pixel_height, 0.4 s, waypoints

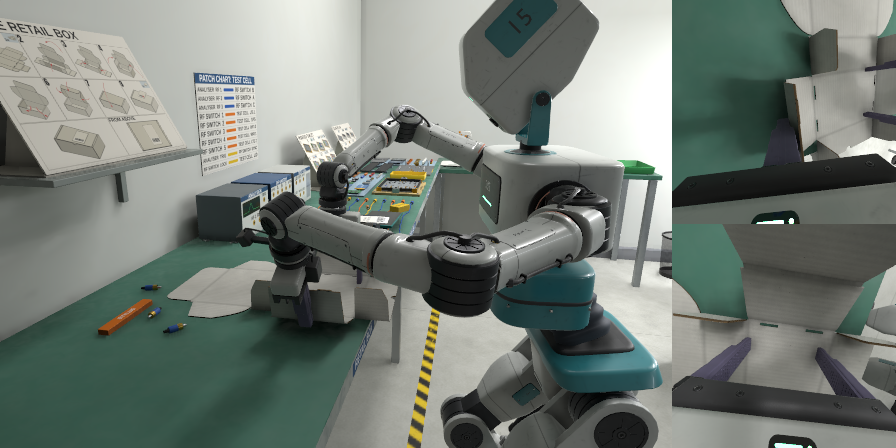R -10 446 1131, 0 100 0, 98 0 -21, 120. L -63 422 844, 9 91 41, 19 -42 89, 0. Base. Camera 461, 0 26 96, 100 1 0

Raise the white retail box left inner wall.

R333278007500500500501 L310292077510500498501 B500500500
